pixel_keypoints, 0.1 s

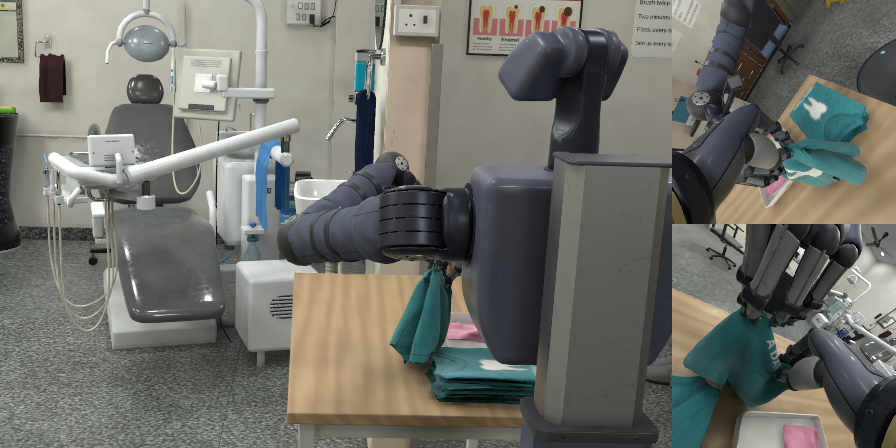R 231 130 1919, -32 92 24, -91 -36 19, 0, tips 16 39 125, 22 55 127, 3 51 127, -12 47 122, -27 49 109. L 210 84 1823, 0 93 36, -96 -10 26, 1, tips 13 -37 125, 21 -51 126, 8 -54 128, -13 -47 121, -27 -49 110. Base. Camera 705, 3 -98 -21

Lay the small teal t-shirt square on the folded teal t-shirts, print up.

R630518496613594496604588495t503539478i496475488m502487492l500500500 L612484494603563494610565495t507463480i497522489m497515492r500500500l500500500 B500500500
